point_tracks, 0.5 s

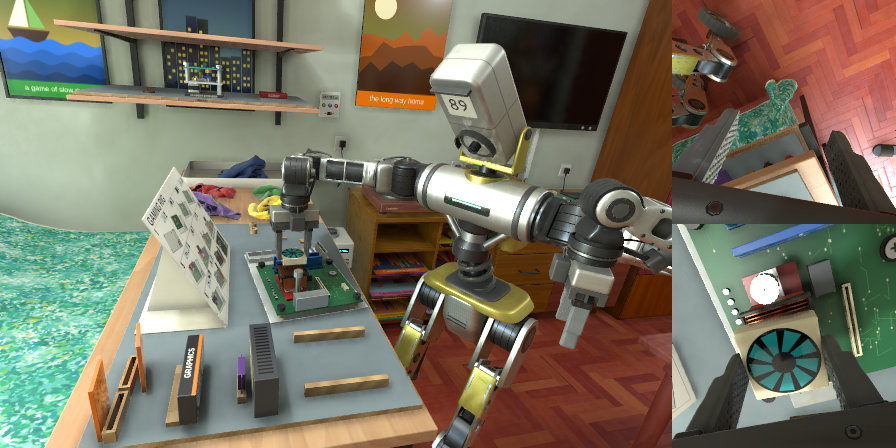R -107 72 957, -8 93 37, 95 -4 31, 57. L 372 164 623, -8 93 36, -42 30 -86, 71. Base. Camera 558, 8 -93 -36
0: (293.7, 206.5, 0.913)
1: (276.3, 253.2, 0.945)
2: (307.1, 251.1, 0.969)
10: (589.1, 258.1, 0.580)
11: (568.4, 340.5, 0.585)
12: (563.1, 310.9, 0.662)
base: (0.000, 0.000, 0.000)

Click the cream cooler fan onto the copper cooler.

0: (294.1, 211.8, 0.919)
1: (279.1, 258.5, 0.950)
2: (305.2, 255.5, 0.976)
10: (589.2, 258.0, 0.580)
11: (568.5, 340.4, 0.584)
12: (563.2, 310.9, 0.662)
